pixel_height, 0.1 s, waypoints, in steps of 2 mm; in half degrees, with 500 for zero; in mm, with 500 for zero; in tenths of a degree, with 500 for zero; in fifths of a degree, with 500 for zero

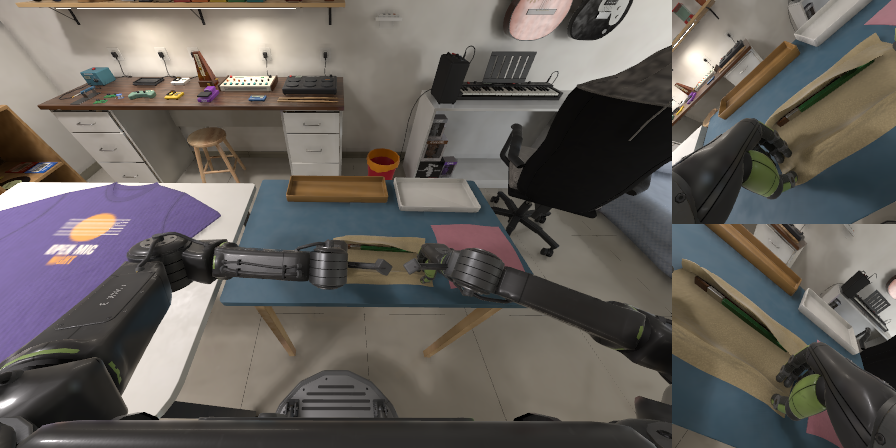R 231 538 298, -1 100 -1, 6 1 100, 17, tips 15 29 125, 21 61 126, 4 61 126, -12 58 122, -28 58 109. L 7 538 308, 1 100 1, -4 1 -100, 20, tips 15 -27 125, 21 -63 126, 4 -61 125, -13 -58 122, -28 -59 110. Base. Head 0 49. Camera 1333, 0 75 66, 100 0 0

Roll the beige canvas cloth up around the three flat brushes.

R421273396501500499484t500509500i500492500m500492500r500493500l500493500 L338270395500500501490t500492500i500501499m500505501r500507500l500508500 B500500500 E499501
